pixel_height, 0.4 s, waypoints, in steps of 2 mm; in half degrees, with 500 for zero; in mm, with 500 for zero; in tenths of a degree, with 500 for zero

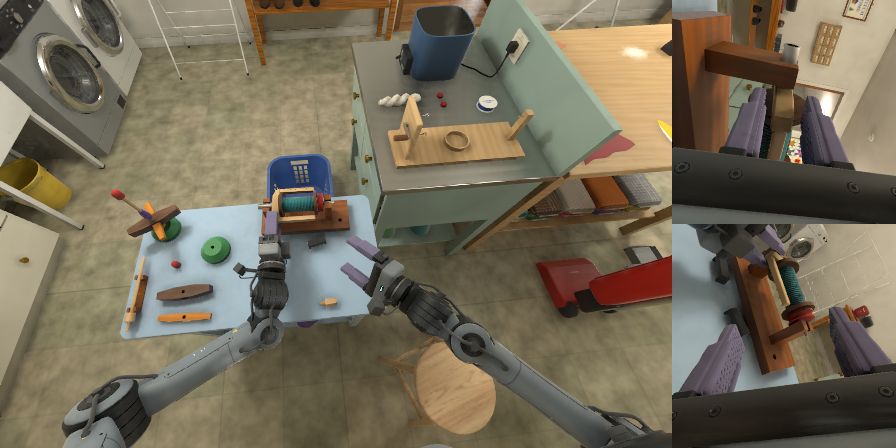R 35 590 200, -73 22 65, 14 -88 46, 80. L -172 644 323, -8 6 99, -1 -100 6, 34. Base. Camera 1565, 0 90 43, 100 0 0

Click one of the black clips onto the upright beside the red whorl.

R341252475559485432489 L272225460496502508500 B500500500
